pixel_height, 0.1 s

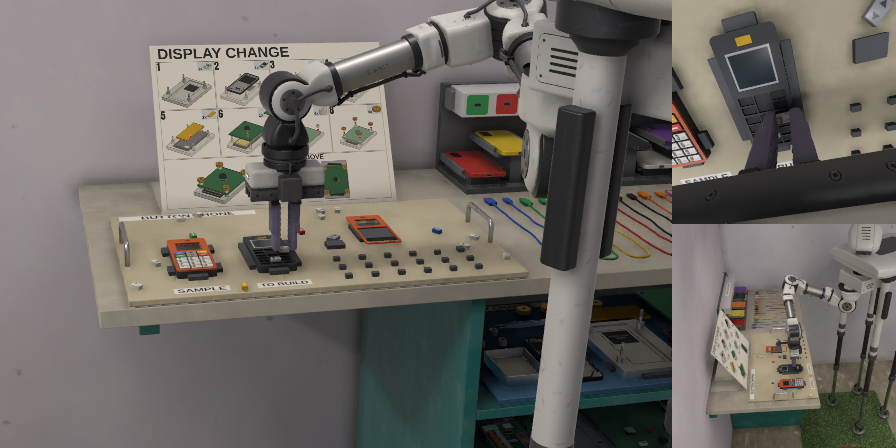R -60 590 1590, 1 100 0, 96 -1 27, 14. Base. Camera 633, 1 33 94, 100 -3 0

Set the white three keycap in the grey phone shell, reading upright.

R283244036500500500495
